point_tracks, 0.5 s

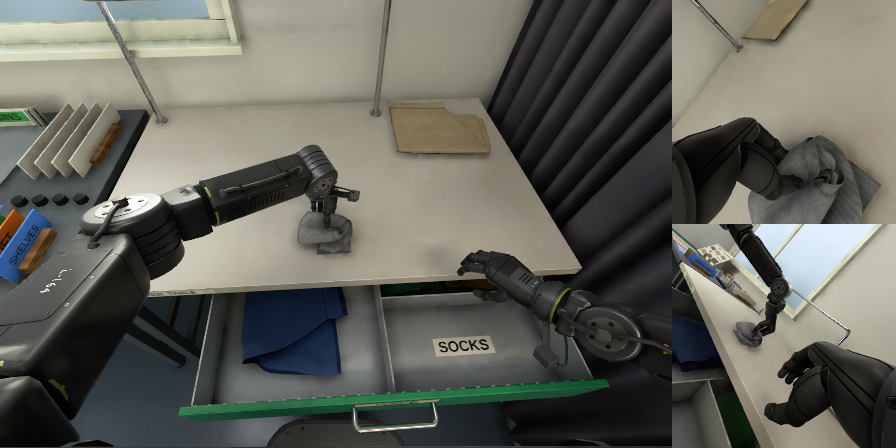R 250 107 568, -29 24 93, -55 -84 4, 34, tips 13 16 104, 17 63 106, 3 63 105, -10 63 102, -23 64 92. L -17 -13 738, -5 79 61, -20 59 -78, 11, tips 13 -18 105, 18 -41 105, 4 -41 106, -10 -39 102, -23 -40 92. Base. Head 0 53. Camera 1393, 0 -60 -80
0: (527.0, 275.6, 0.457)
1: (478.7, 293.2, 0.567)
2: (462.0, 268.3, 0.569)
3: (0.013, 0.016, 0.104)
4: (0.017, 0.063, 0.106)
5: (0.003, 0.063, 0.105)
6: (-0.010, 0.063, 0.102)
7: (-0.023, 0.064, 0.092)
10: (329.9, 173.0, 0.665)
11: (326.4, 221.3, 0.726)
12: (329.2, 214.0, 0.750)
13: (0.013, -0.018, 0.105)
14: (0.018, -0.041, 0.105)
15: (0.004, -0.041, 0.106)
16: (-0.010, -0.039, 0.102)
17: (-0.023, -0.040, 0.092)
base: (0.000, 0.000, 0.000)
head: (-0.001, 0.921)

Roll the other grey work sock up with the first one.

0: (526.8, 275.8, 0.457)
1: (478.5, 293.2, 0.567)
2: (461.9, 268.4, 0.569)
3: (0.013, 0.016, 0.105)
5: (0.003, 0.063, 0.106)
10: (329.9, 172.5, 0.665)
11: (326.8, 219.1, 0.732)
12: (328.6, 214.2, 0.747)
13: (0.014, -0.037, 0.100)
14: (0.017, -0.032, 0.102)
15: (0.004, -0.036, 0.103)
16: (-0.010, -0.038, 0.102)
